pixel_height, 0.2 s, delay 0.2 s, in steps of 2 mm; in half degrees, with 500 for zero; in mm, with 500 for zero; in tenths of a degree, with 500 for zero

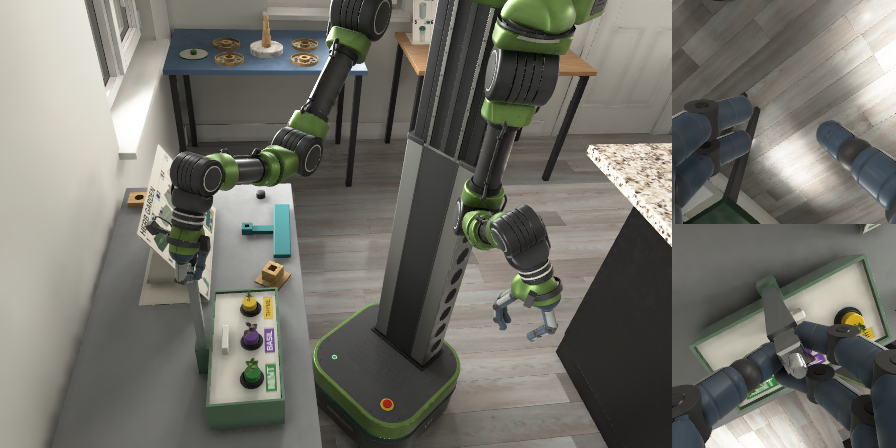R -252 794 766, -5 99 14, 23 -13 97, 0, tips 0 -8 143, 12 15 147, -12 1 143. L 423 815 677, 0 100 1, 81 0 -58, 38, tips 0 29 145, 12 -27 146, -12 -27 146. Base. Camera 1916, 4 64 77, 100 -6 0

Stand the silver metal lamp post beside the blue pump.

R192278555500500500500t500510495i500483493m500498499 L518327551500500500499t500500500i500500500m500500500
